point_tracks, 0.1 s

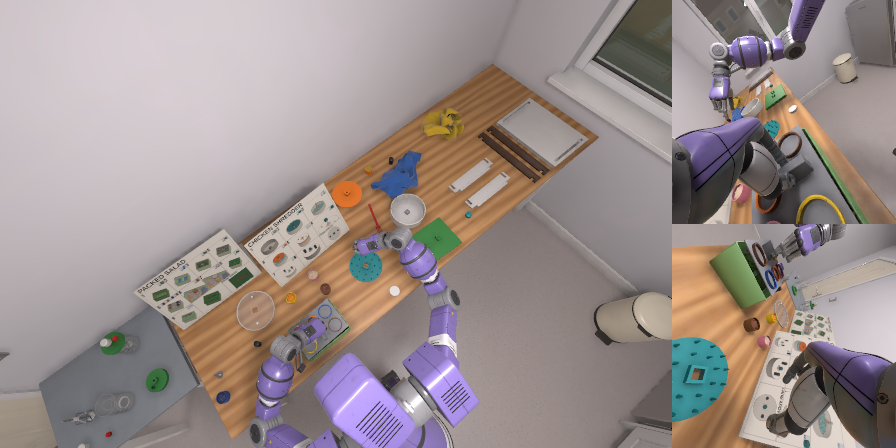R 107 81 1357, -20 -15 97, -88 45 -11, 32, tips 16 14 124, 15 79 126, 6 44 74, -10 40 66. L -61 419 1266, 10 32 94, -76 64 -14, 0, tips 16 -36 123, 16 -57 125, 6 -45 63, -10 -43 56. Base. Camera 1471, -9 -39 -92
0: (369.6, 249.2, 1.241)
1: (366.3, 239.6, 1.360)
2: (355.3, 245.4, 1.354)
3: (0.016, 0.014, 0.124)
4: (0.015, 0.079, 0.126)
5: (0.006, 0.044, 0.074)
6: (-0.010, 0.040, 0.066)
10: (314.0, 330.6, 1.153)
11: (317.1, 332.9, 1.264)
12: (321.2, 329.3, 1.267)
13: (0.016, -0.036, 0.123)
14: (0.016, -0.057, 0.125)
15: (0.006, -0.045, 0.063)
16: (-0.010, -0.043, 0.056)
base: (0.000, 0.000, 0.000)

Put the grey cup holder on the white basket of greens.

10: (314.3, 330.4, 1.154)
11: (317.1, 332.9, 1.265)
12: (321.2, 329.4, 1.268)
13: (0.022, -0.074, 0.102)
14: (0.024, -0.019, 0.100)
15: (0.006, -0.044, 0.063)
